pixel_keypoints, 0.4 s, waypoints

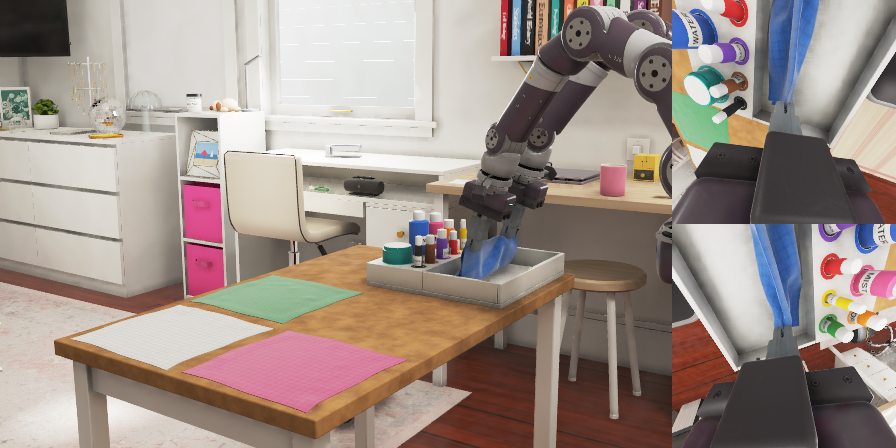R 375 16 1805, -21 91 35, -77 -38 51, 2. L 278 41 1674, -22 91 36, 77 39 -51, 2. Base. Camera 465, -2 -98 -19

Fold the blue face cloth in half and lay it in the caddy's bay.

R694442496680520497674516495 L661457496646541498639536496 B500500500
